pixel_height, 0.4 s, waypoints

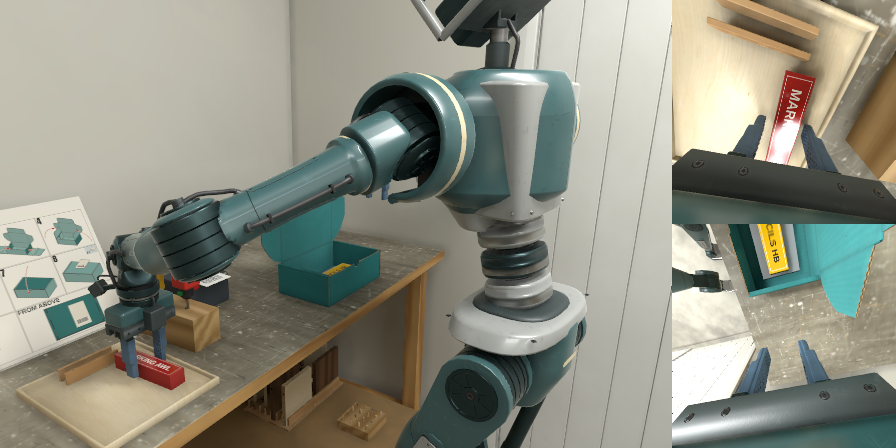R 117 294 1386, 0 100 -1, -82 0 57, 40. L -339 475 793, 0 100 0, 49 0 87, 50. Base. Camera 507, 0 27 96, 100 0 0

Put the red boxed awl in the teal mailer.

R376193213 L146363027500500500460 B500500500
